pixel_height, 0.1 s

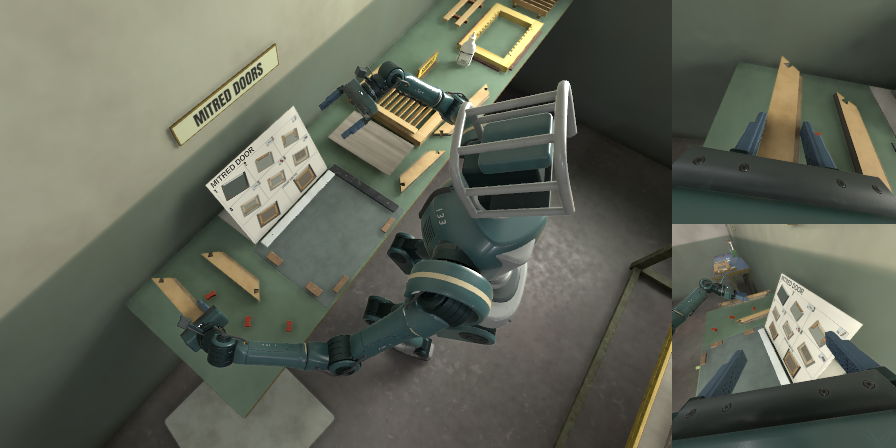R 5 868 770, -79 38 -48, -55 -8 83, 110. L -390 1064 247, -61 54 58, 69 0 73, 48. Base. Camera 1131, 1 90 44, 100 -1 0

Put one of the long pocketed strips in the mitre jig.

R333119262500500500500 L194311068500501500490 B500500500
